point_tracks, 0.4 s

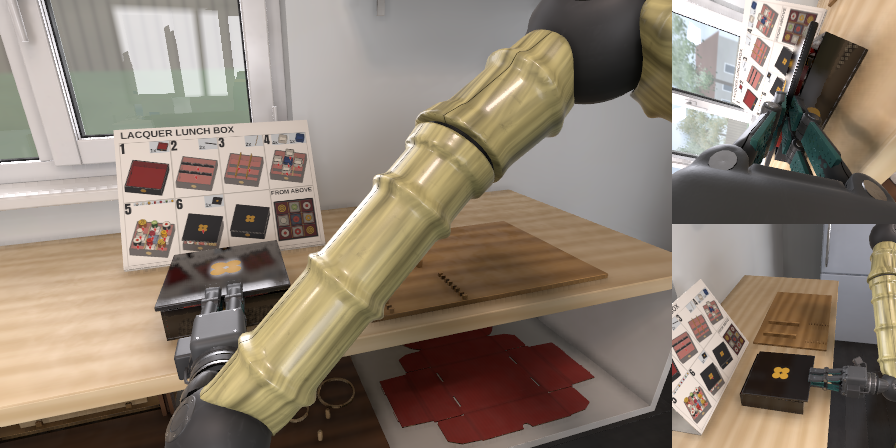R -158 109 534, -25 -32 91, 6 94 34, 8. Base. Camera 356, -3 -93 -36
0: (222.1, 353.9, 0.424)
1: (222.4, 291.5, 0.529)
2: (225.5, 308.4, 0.539)
base: (0.000, 0.000, 0.000)

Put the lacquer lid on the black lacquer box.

0: (223.7, 353.3, 0.429)
1: (224.2, 293.6, 0.535)
2: (226.2, 305.8, 0.542)
